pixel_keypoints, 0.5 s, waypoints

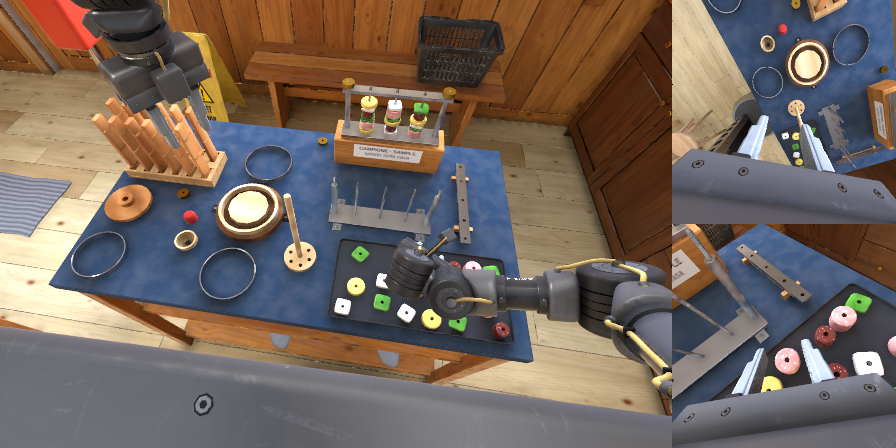R 226 71 769, 44 -9 89, 78 53 -33, 48. L -227 -144 485, 0 53 85, 71 -59 37, 44. Base. Head 7 58. Camera 756, 0 -53 -85

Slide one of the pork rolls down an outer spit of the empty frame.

R579561517577534515602557515 L313244501 B500500500 E500500
